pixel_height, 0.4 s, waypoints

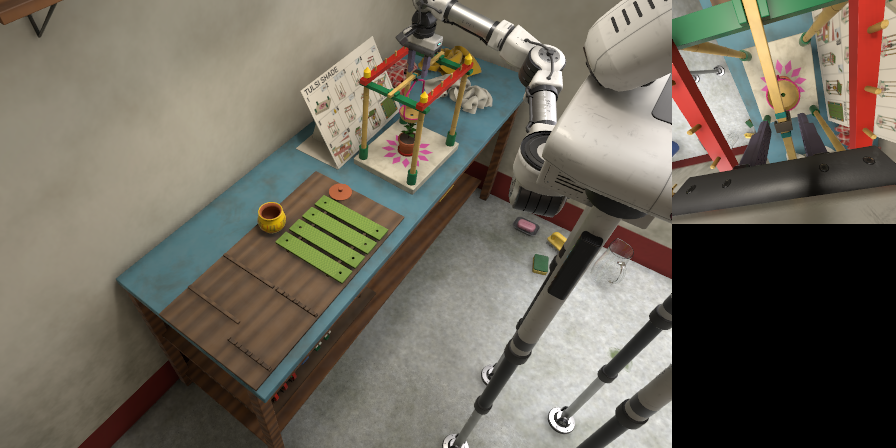R 242 842 1326, -1 100 0, -77 -1 63, 38. Base. Camera 1189, -1 76 65, 100 1 0

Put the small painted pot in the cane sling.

R420050413 B500500500
